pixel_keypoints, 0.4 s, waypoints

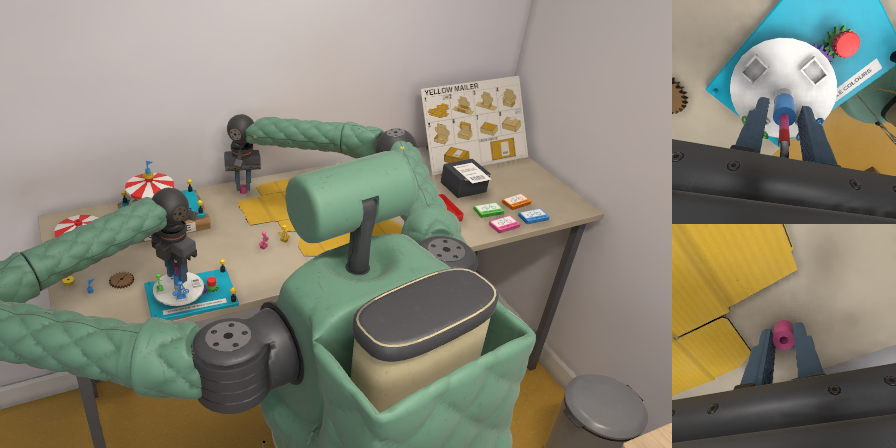R -301 -123 2099, -6 81 58, -98 8 -20, 21. L -402 128 1637, -6 82 58, 81 37 -45, 32. Camera 1155, 6 -81 -58

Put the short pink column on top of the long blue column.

R397390453402441454396441456 L329475472
